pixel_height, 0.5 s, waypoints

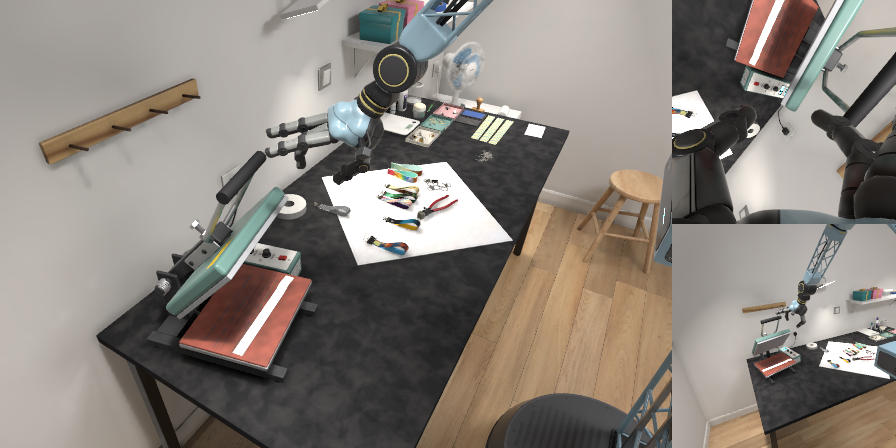R -28 519 879, -52 84 14, -85 -50 -16, 67, tips 0 -46 176, 30 125 157, 0 44 178, -30 125 157. Camera 1001, 0 61 80, 100 0 0

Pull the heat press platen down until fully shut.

R287143564482531501501t500499500i500500500m500500500r500499500
